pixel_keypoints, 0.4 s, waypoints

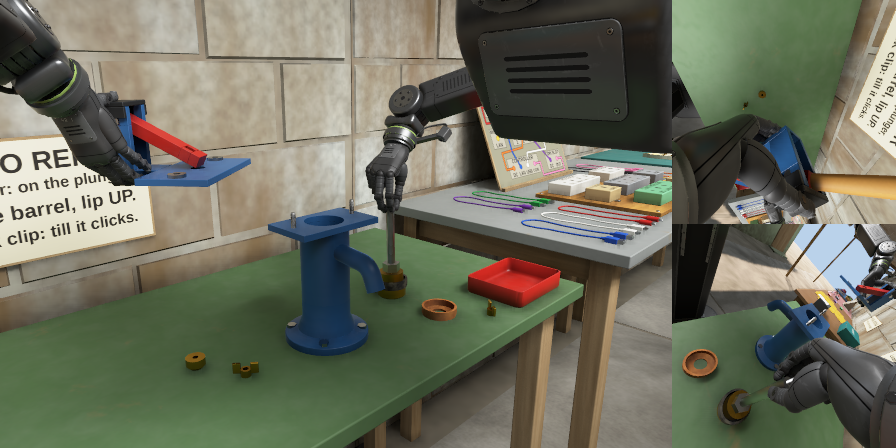R 105 -34 973, 1 96 27, -56 23 -80, 10, tips 16 28 104, 19 49 104, 5 52 105, -9 36 47, -18 35 43. L -278 -112 659, 15 -20 97, -11 -98 -19, 81, tips 13 10 103, 19 -95 102, 4 -94 105, -10 -96 100, -24 -82 89. Base. Camera 414, -2 -96 -27

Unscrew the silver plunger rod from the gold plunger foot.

R555377500562470496546473505t499497500i500502500m500503500r500500499l500500500 L221372499276308499292420498t503457500i497547504m500532500r500523505 B500500500
